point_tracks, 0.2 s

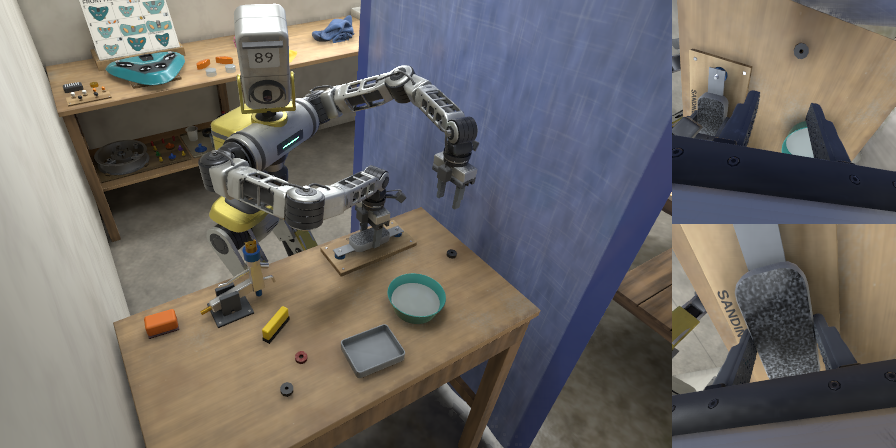R 102 39 1416, -2 78 63, 50 55 -66, 57. L 307 -69 1293, 0 77 64, 56 54 -64, 50. Base. Camera 1801, 1 -77 -64
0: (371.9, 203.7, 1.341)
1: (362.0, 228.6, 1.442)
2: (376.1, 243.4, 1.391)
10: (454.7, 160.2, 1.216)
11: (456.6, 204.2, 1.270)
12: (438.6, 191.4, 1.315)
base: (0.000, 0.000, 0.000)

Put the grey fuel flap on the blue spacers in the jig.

0: (371.9, 204.0, 1.341)
1: (362.7, 230.0, 1.438)
2: (375.1, 242.8, 1.394)
10: (454.9, 161.7, 1.218)
11: (456.9, 205.5, 1.273)
12: (438.7, 192.7, 1.317)
